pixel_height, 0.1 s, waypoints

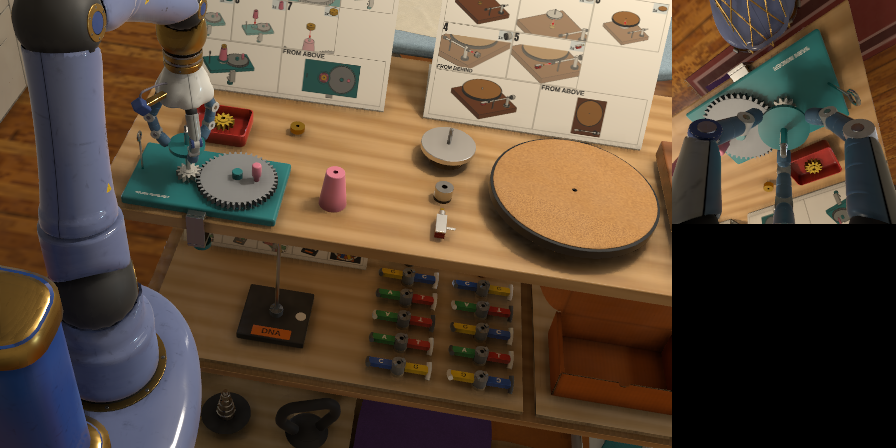R -178 875 1086, -1 100 -1, -37 1 93, 55, tips 0 -36 147, 31 17 146, -30 17 146. Base. Camera 966, 5 69 72, 100 -8 0

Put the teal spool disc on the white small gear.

R186155062501500501485t500508498i488494497m511494497 B500500500
